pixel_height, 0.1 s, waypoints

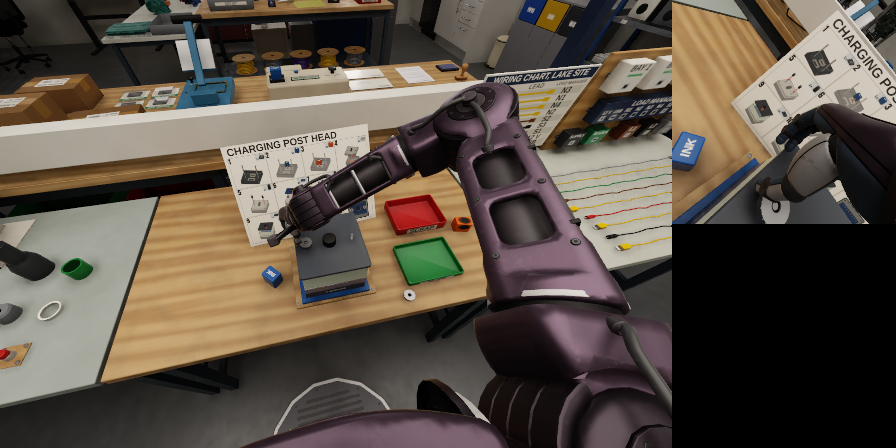R -105 489 357, 0 100 0, -54 0 84, 42, tips 17 11 105, 20 66 105, 5 66 105, -8 34 54, -18 34 49. Base. Head -13 52. Camera 648, 0 78 62, 100 0 0

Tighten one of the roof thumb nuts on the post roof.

R297230159500503500495t495503500i500501500m500500500r500500500l500500500 B500501500 E504501
